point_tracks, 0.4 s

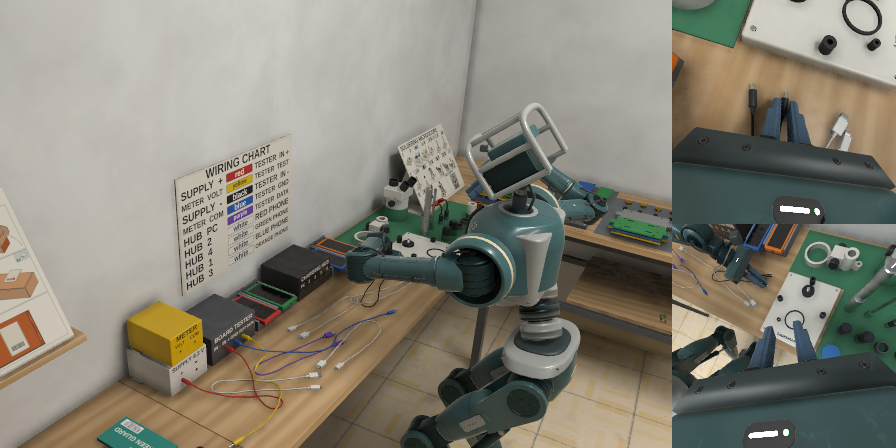R 456 -104 2211, -70 67 26, -7 -42 90, 26. L 186 148 2221, 29 44 85, 88 24 -42, 10. Base. Camera 1087, 4 -90 -43
0: (497.1, 167.5, 2.180)
1: (471.8, 194.7, 2.190)
2: (468.3, 189.5, 2.232)
10: (382.1, 252.4, 2.119)
11: (394.1, 267.9, 2.214)
12: (385.9, 265.5, 2.227)
base: (0.000, 0.000, 0.000)

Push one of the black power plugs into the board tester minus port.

0: (497.1, 167.5, 2.180)
1: (471.8, 194.7, 2.191)
2: (468.3, 189.5, 2.232)
10: (382.3, 250.3, 2.114)
11: (392.9, 265.5, 2.211)
12: (387.5, 263.9, 2.220)
